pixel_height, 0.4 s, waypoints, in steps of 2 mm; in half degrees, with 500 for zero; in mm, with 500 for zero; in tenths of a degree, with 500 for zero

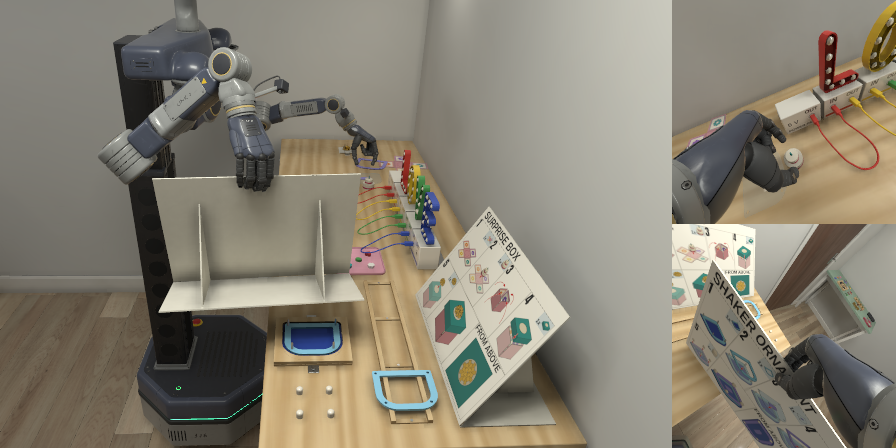R -141 444 988, -6 99 9, 51 10 -85, 0, tips 17 46 122, 20 59 125, 5 53 124, -12 48 119, -28 54 110. L 135 704 1794, 2 94 -35, -100 0 -6, 27, tips 15 -17 124, 15 -76 125, 6 -43 75, -10 -41 66, -21 -39 59. Base. Camera 1667, 2 47 88, 100 -4 0

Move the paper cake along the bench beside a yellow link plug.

R258183612501499500500t493530482i499473486m500492496r501496498l501499500 L364161481500500500501t500501501i500500501m500500500r500500500l500501500 B500515500
